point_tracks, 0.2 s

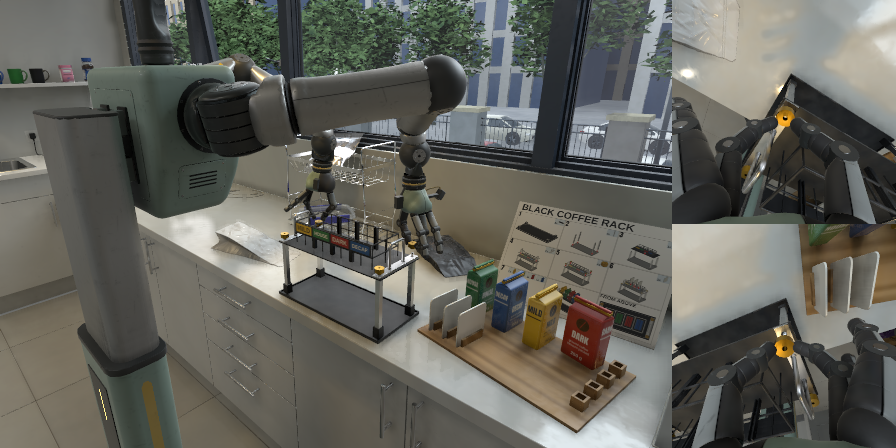R 203 45 1124, 4 94 33, 49 27 -83, 17, tips 0 -18 144, 23 78 145, 0 17 146, -23 78 145. L -56 -28 1355, -8 92 37, 95 19 -25, 13, tips 0 16 145, 23 -101 131, 0 -15 146, -23 -101 131. Base. Camera 661, -2 -94 -34
0: (412.6, 196.5, 1.084)
1: (407.1, 237.9, 1.140)
2: (416.2, 242.2, 1.109)
3: (0.000, -0.018, 0.144)
4: (0.023, 0.078, 0.145)
5: (0.000, 0.017, 0.146)
6: (-0.023, 0.078, 0.145)
10: (320.2, 178.1, 1.310)
11: (322.5, 215.2, 1.351)
12: (312.7, 213.3, 1.359)
13: (0.000, 0.016, 0.145)
14: (0.023, -0.101, 0.131)
15: (0.000, -0.015, 0.146)
16: (-0.023, -0.101, 0.131)
base: (0.000, 0.000, 0.000)

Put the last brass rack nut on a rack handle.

0: (412.3, 199.1, 1.086)
1: (408.6, 241.1, 1.136)
2: (414.1, 243.8, 1.117)
3: (0.000, -0.006, 0.140)
5: (0.000, -0.002, 0.138)
10: (320.2, 178.1, 1.310)
11: (322.7, 215.3, 1.351)
12: (312.6, 213.3, 1.359)
13: (0.000, 0.017, 0.145)
14: (0.023, -0.103, 0.129)
16: (-0.023, -0.103, 0.129)
